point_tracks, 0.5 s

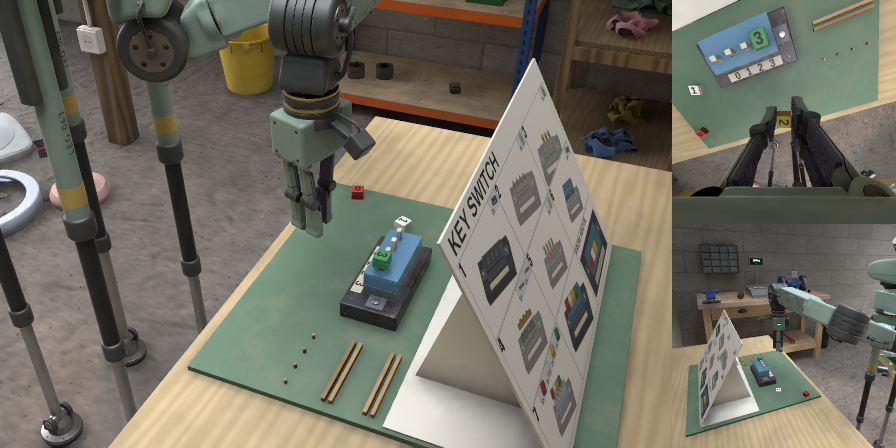R -26 -13 890, 1 81 59, -67 44 -59, 18. Base. Camera 642, -1 -81 -59
0: (311.3, 127.2, 0.819)
1: (324.6, 206.1, 0.901)
2: (303.7, 219.3, 0.879)
base: (0.000, 0.000, 0.000)

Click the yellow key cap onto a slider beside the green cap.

0: (358.2, 129.2, 0.817)
1: (354.3, 210.1, 0.896)
2: (359.7, 219.1, 0.880)
